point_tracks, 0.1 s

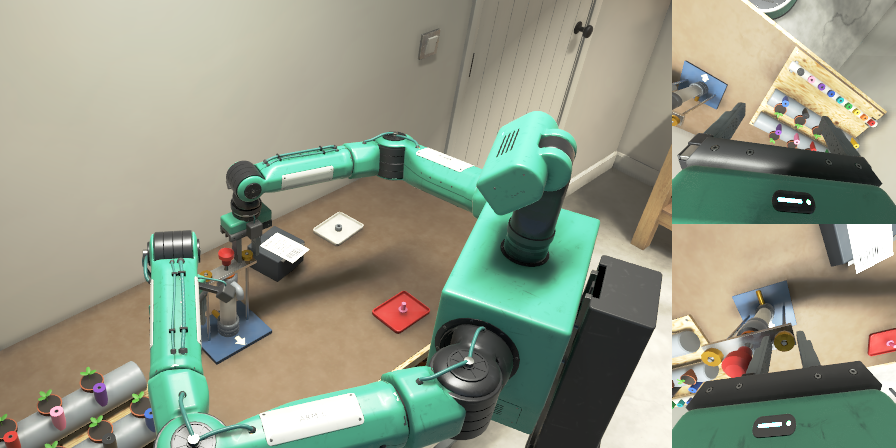R -212 69 1707, -7 78 62, 79 -33 51, 37. L -283 211 1324, -7 79 61, -41 54 -74, 110. Base. Camera 1346, 7 -79 -61
0: (245.2, 212.1, 1.633)
1: (235.3, 256.5, 1.693)
2: (255.9, 248.1, 1.722)
10: (176.7, 290.0, 1.250)
11: (160.1, 361.7, 1.276)
12: (200.3, 315.4, 1.372)
base: (0.000, 0.000, 0.000)

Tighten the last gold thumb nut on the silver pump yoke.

0: (245.4, 212.0, 1.633)
1: (239.6, 259.1, 1.686)
2: (251.7, 245.4, 1.728)
10: (176.7, 290.0, 1.250)
11: (160.0, 361.8, 1.276)
12: (200.2, 315.5, 1.372)
